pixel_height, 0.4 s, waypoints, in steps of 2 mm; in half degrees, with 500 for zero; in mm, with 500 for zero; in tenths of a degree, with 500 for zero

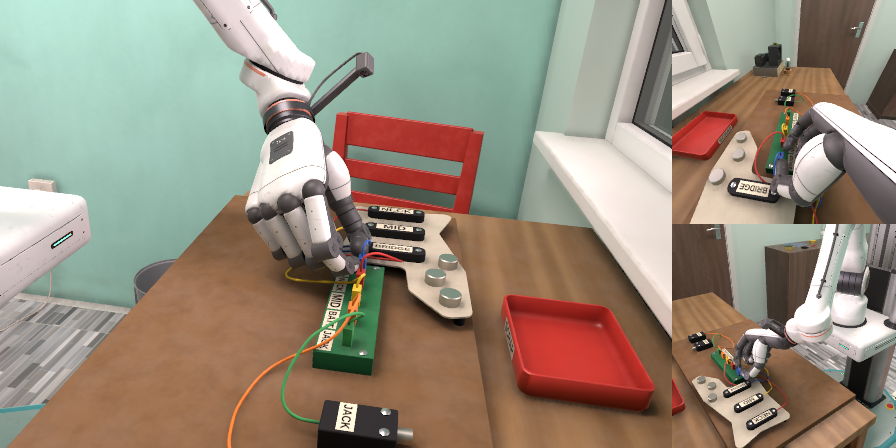R 44 301 574, 53 83 -18, -27 -4 -96, 7, tips 24 47 155, 25 89 157, 9 62 105, -14 57 94, -31 56 84. Base. Camera 1106, 2 40 92, 100 -6 0

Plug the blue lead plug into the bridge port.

R340239418500499500499t500500500i500498499m500500500r500500499l501499501 B500500500
